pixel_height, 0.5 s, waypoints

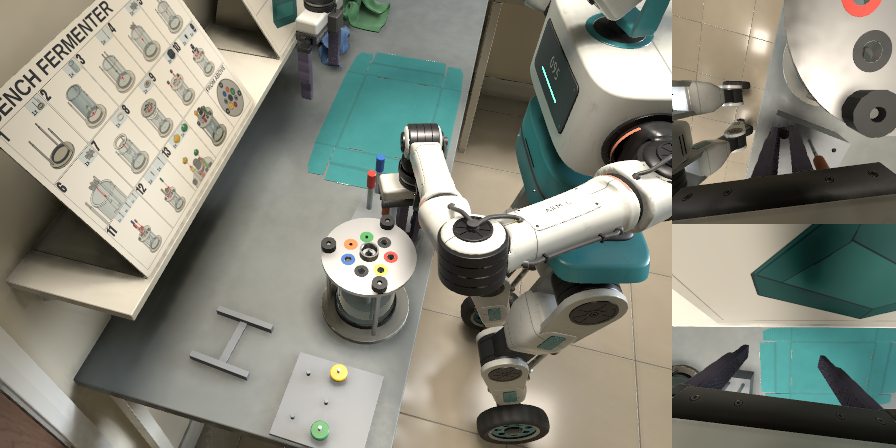R -31 741 1031, 0 100 0, 41 0 91, 128. L 150 902 707, 0 100 0, -99 0 -12, 16. Base. Camera 973, 0 77 63, 100 0 0

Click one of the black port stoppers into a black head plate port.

R320074232 L418210186501507499491 B500500500
